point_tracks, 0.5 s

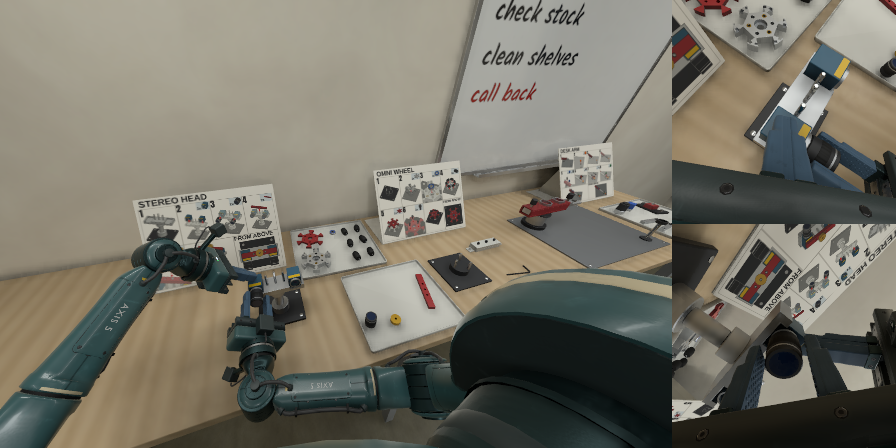R -197 187 555, -30 -54 79, -77 -35 -53, 40. L -219 134 574, 52 35 77, 64 44 -63, 0. Base. Camera 594, 0 -83 -56
0: (256.8, 345.3, 0.460)
1: (266.8, 300.4, 0.571)
2: (243.7, 296.3, 0.539)
10: (203.8, 265.8, 0.481)
11: (251.1, 277.8, 0.568)
12: (248.0, 273.2, 0.580)
base: (0.000, 0.000, 0.000)

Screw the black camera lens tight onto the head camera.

0: (256.8, 345.4, 0.460)
1: (265.4, 292.1, 0.553)
2: (246.0, 305.0, 0.557)
10: (204.0, 266.9, 0.483)
11: (251.0, 279.1, 0.569)
12: (247.9, 274.5, 0.582)
